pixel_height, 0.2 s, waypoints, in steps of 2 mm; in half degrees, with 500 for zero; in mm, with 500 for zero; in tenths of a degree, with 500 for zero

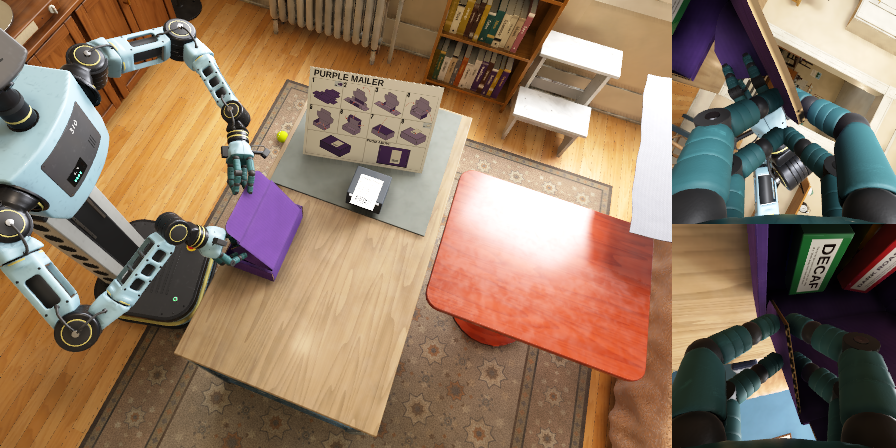R -212 1170 459, 62 78 4, 21 -22 95, 2, tips 18 -10 128, 19 8 128, -19 10 129, -19 -8 128. L -204 1066 599, 13 22 -97, 43 -89 -15, 0, tips 19 6 130, 19 -7 130, -19 -5 130, -19 4 130. Base. Camera 2094, 4 90 43, 100 -5 0

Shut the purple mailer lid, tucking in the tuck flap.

R237249467498496500504t500497500i500502500m500501500r500498500 L241189514500500500500t499475483i500538470m500535471r500464469 B500500500
